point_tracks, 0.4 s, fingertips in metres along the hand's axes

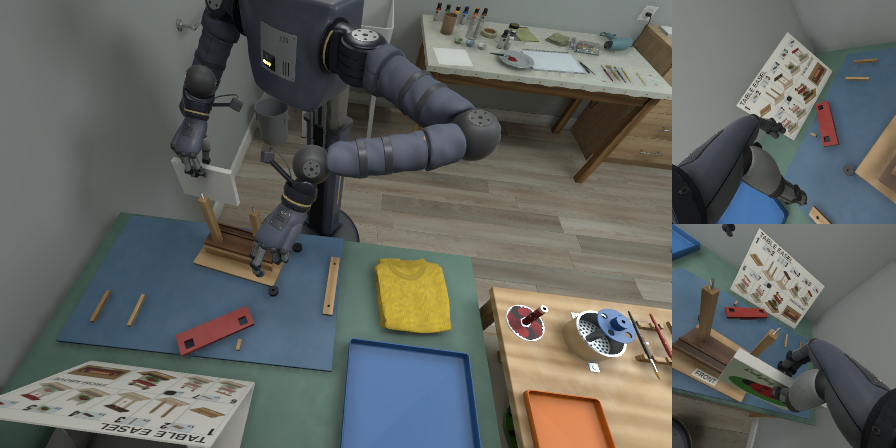R -360 -147 896, -7 61 79, -30 75 -60, 10, tips 15 33 124, 24 57 125, 7 59 125, -10 43 56, -22 42 51. L -132 63 724, -6 60 80, 61 -61 51, 92, tips 15 7 124, 24 -100 125, 6 -101 125, -10 -40 66, -21 -39 60. Base. Camera 922, 6 -60 -80
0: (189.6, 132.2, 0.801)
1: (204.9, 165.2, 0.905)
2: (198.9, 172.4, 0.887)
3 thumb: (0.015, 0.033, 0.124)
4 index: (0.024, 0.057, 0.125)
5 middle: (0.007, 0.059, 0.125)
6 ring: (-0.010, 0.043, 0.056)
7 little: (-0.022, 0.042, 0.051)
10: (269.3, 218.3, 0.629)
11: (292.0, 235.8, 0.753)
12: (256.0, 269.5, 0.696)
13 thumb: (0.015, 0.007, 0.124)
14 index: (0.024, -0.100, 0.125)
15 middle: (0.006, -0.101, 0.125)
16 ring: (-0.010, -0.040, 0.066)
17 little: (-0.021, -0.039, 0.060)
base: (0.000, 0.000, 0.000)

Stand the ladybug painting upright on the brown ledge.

0: (222.8, 159.6, 0.809)
1: (234.0, 190.0, 0.911)
2: (230.2, 195.1, 0.899)
3 thumb: (0.020, 0.059, 0.114)
4 index: (0.021, 0.043, 0.120)
5 middle: (0.006, 0.048, 0.120)
7 little: (-0.021, 0.042, 0.051)
10: (269.3, 218.3, 0.629)
11: (291.9, 235.9, 0.753)
12: (256.1, 269.4, 0.696)
13 thumb: (0.015, 0.006, 0.124)
14 index: (0.024, -0.101, 0.126)
17 little: (-0.022, -0.039, 0.059)
